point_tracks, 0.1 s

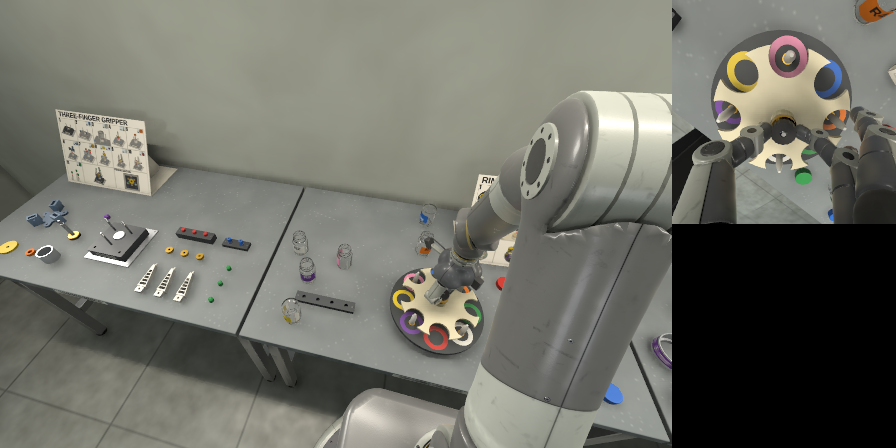R 297 191 810, 2 65 76, 83 -43 35, 27, tips 0 -27 176, 30 95 176, 0 23 178, -30 98 175. Base. Camera 855, 0 -66 -75
0: (455.2, 268.9, 0.719)
1: (436.7, 296.6, 0.801)
2: (448.7, 287.8, 0.818)
3: (0.000, -0.027, 0.176)
4: (0.030, 0.095, 0.176)
5: (0.000, 0.023, 0.178)
6: (-0.030, 0.098, 0.175)
base: (0.000, 0.000, 0.000)

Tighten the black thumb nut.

0: (454.5, 268.2, 0.719)
1: (436.8, 292.7, 0.808)
2: (448.1, 291.3, 0.810)
3: (0.000, -0.011, 0.171)
4: (0.030, 0.095, 0.177)
5: (0.000, 0.000, 0.169)
6: (-0.030, 0.096, 0.176)
